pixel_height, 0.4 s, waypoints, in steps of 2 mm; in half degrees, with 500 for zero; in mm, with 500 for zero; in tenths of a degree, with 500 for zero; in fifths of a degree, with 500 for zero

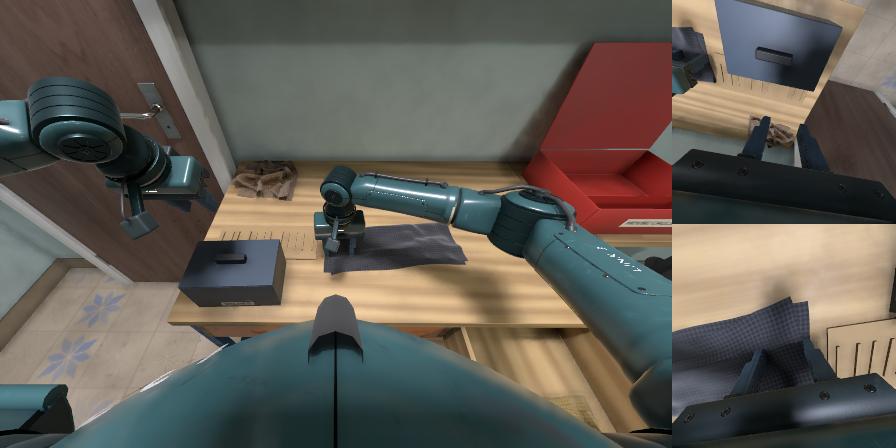R 7 502 353, 0 100 0, -100 0 -6, 52. L -250 301 310, 0 92 40, -100 0 0, 38. Base. Head 0 49. Camera 1297, 0 75 66, 100 0 0

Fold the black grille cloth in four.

R338249396500500500496 L197204498 B500500500
